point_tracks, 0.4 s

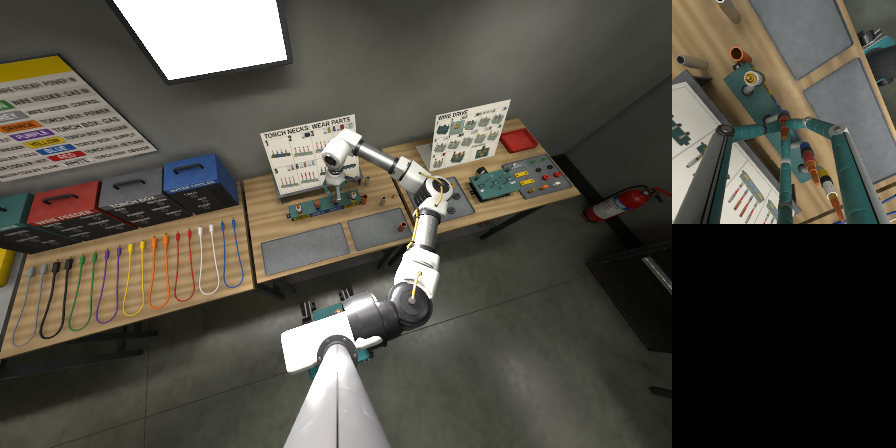R -2 -128 1040, 0 40 92, -73 63 -27, 8, tips 0 -10 199, 11 2 199, -6 7 199. Base. Camera 1073, 0 -40 -92
0: (334.6, 180.7, 0.930)
1: (336.8, 193.7, 1.044)
2: (332.5, 197.2, 1.036)
3: (0.000, -0.010, 0.199)
4: (0.011, 0.002, 0.199)
5: (-0.006, 0.007, 0.199)
base: (0.000, 0.000, 0.000)

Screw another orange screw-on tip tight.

0: (334.5, 180.6, 0.928)
1: (336.2, 194.1, 1.041)
2: (333.0, 196.6, 1.036)
3: (0.001, -0.005, 0.197)
4: (0.003, 0.000, 0.196)
5: (-0.001, 0.001, 0.196)
